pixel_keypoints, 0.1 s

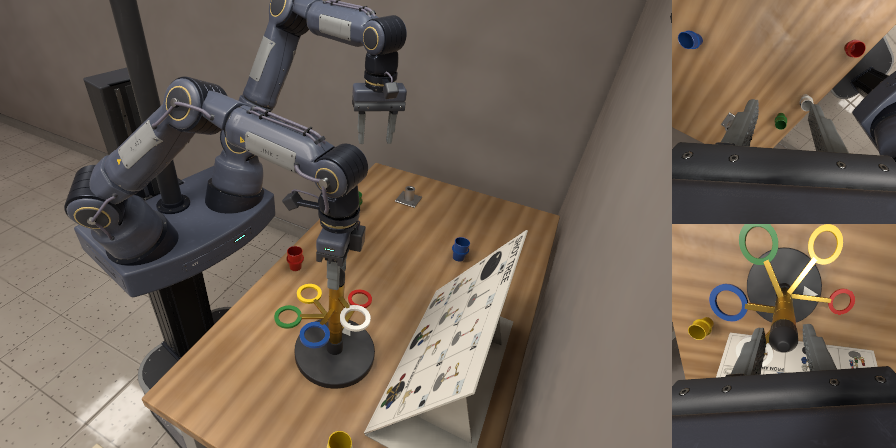R 2 93 819, -2 79 61, 27 -58 77, 40. L 91 -199 1009, -2 79 61, -100 2 -7, 54. Base. Camera 816, 2 -79 -61

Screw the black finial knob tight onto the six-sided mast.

R502498500499591499501557501 L542294500 B500500500
